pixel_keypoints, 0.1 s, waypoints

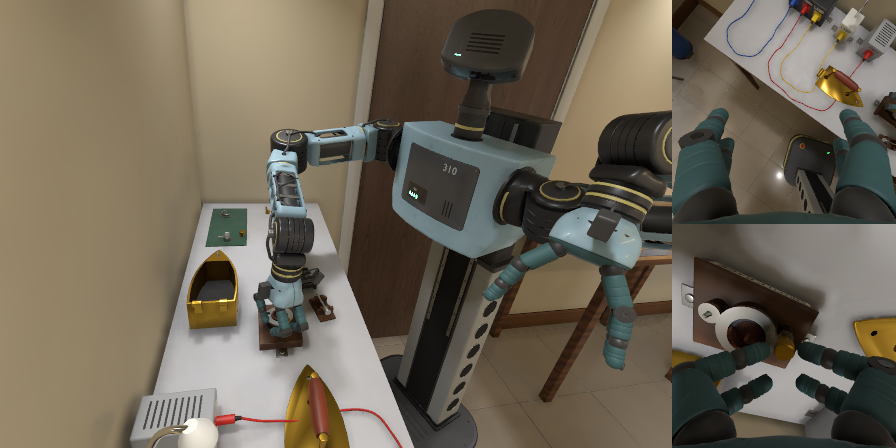R -123 219 733, -20 90 38, 58 42 -69, 23, tips 19 -19 109, 19 20 109, -19 19 109, -19 -19 109. L 252 112 415, -40 91 14, -73 -41 55, 112, tips 19 66 131, 19 -66 131, -19 -66 131, -19 66 131. Base. Camera 583, 10 -88 -46

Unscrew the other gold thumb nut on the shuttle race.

R448582505443639521436656519t500500500i500500500m500499499r500500500 L763502500 B500500500
